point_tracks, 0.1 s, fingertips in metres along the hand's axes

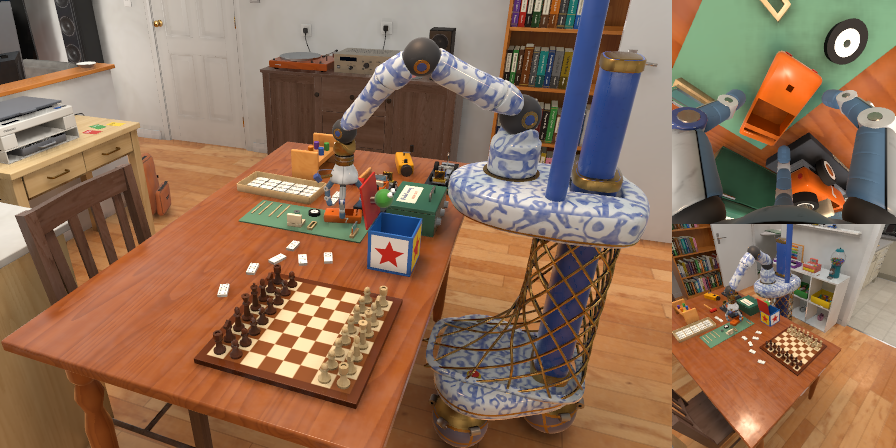R 26 -56 1663, 0 89 46, 11 -46 88, 95, tips 0 -56 146, 48 28 146, -48 28 147. Base. Camera 760, 0 -89 -46
0: (343.3, 170.8, 1.607)
1: (341.2, 213.6, 1.612)
2: (344.6, 198.2, 1.714)
3 thumb: (0.000, -0.056, 0.146)
4 index: (0.048, 0.028, 0.146)
5 middle: (-0.048, 0.028, 0.147)
base: (0.000, 0.000, 0.000)

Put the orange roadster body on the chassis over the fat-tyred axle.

0: (343.4, 174.0, 1.612)
1: (341.3, 216.7, 1.616)
2: (344.7, 201.1, 1.718)
